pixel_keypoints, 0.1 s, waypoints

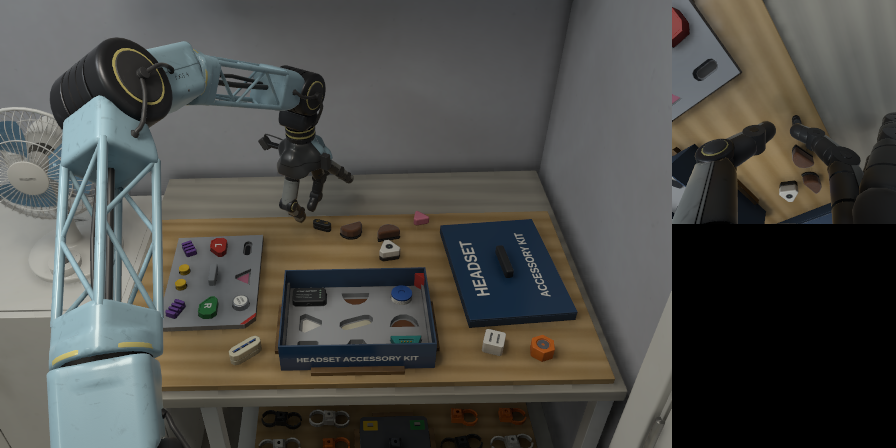R -64 -36 1422, 3 78 63, 54 -54 64, 18, tips 0 -23 175, 30 124 158, 0 18 177, -30 124 157. Base. Camera 943, -3 -78 -63

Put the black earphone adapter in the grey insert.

R482399504479477502489460507t500499501i500501500m500504501r500501500 B499500500
